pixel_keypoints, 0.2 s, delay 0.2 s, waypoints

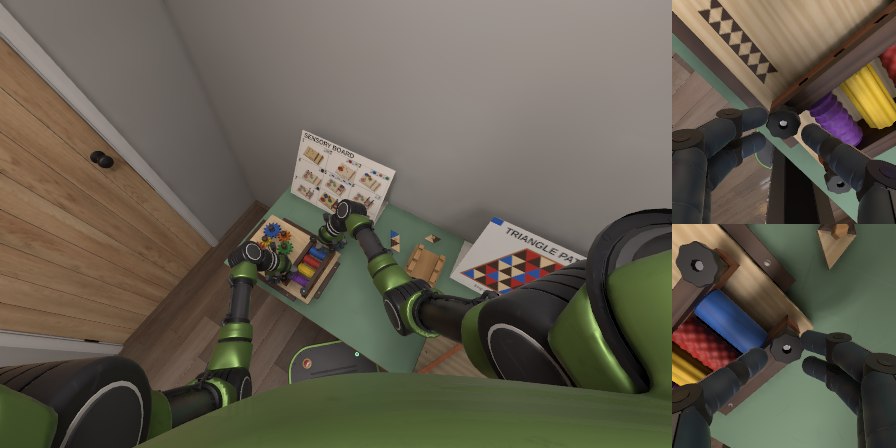R -17 90 1011, 1 47 88, 94 -30 15, 26, tips 0 -22 145, 12 21 146, -12 22 146. L -192 191 955, -1 49 87, 98 -18 12, 27, tips 0 23 145, 12 -21 146, -12 -21 146. Base. Camera 1025, 0 -48 -87

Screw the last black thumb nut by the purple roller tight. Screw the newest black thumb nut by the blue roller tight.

R494515512493545501497526520t500499500i500500501m500500500 L441561513451568522443589502t500500501i500499500m500500500 B500500500
